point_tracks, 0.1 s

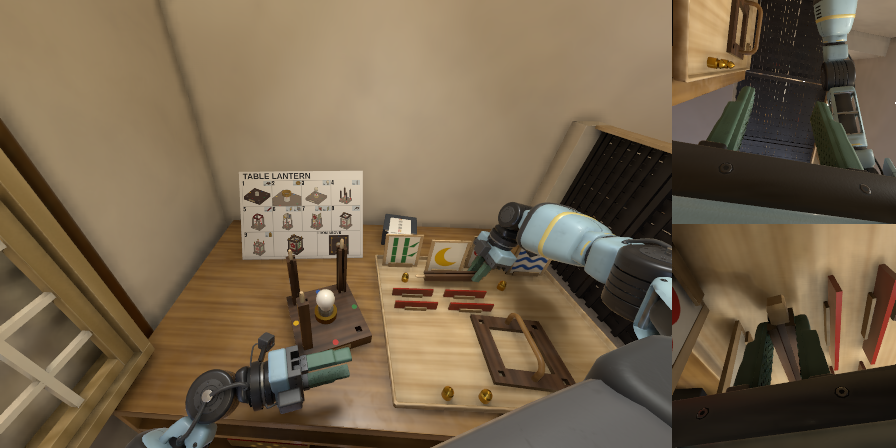R 415 150 749, -25 80 55, -2 56 -83, 21. L 12 246 440, 97 -12 20, 3 -79 -61, 52. Base. Camera 1453, 0 -82 -57
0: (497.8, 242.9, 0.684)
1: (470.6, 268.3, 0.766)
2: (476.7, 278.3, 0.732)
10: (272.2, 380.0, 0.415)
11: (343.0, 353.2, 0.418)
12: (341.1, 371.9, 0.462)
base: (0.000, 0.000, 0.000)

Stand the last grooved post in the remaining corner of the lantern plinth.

0: (496.6, 236.0, 0.657)
1: (470.3, 266.2, 0.729)
2: (474.4, 271.5, 0.711)
10: (282.7, 365.7, 0.432)
11: (350.7, 339.9, 0.434)
12: (348.2, 359.2, 0.479)
